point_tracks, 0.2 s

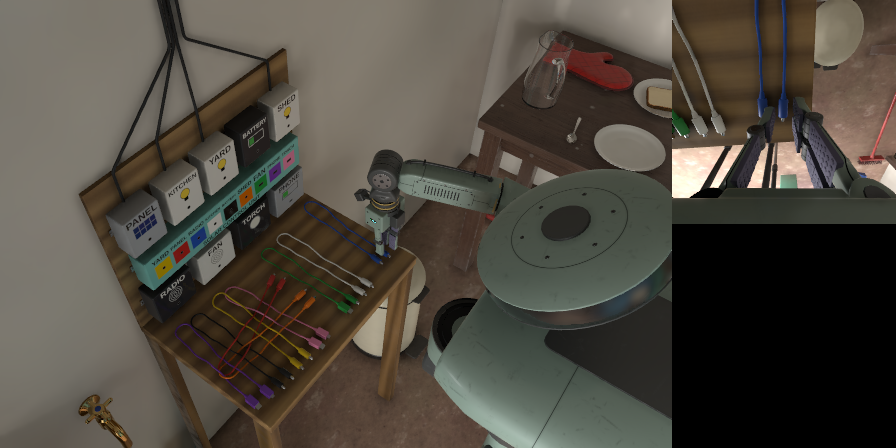R 119 49 1542, 5 67 74, 67 -57 47, 22. Base. Camera 1250, 0 -64 -77
0: (384.1, 209.5, 1.453)
1: (378.1, 248.3, 1.532)
2: (389.1, 238.1, 1.552)
base: (0.000, 0.000, 0.000)

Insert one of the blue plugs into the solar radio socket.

0: (388.2, 214.6, 1.455)
1: (381.8, 253.1, 1.534)
2: (392.6, 243.0, 1.554)
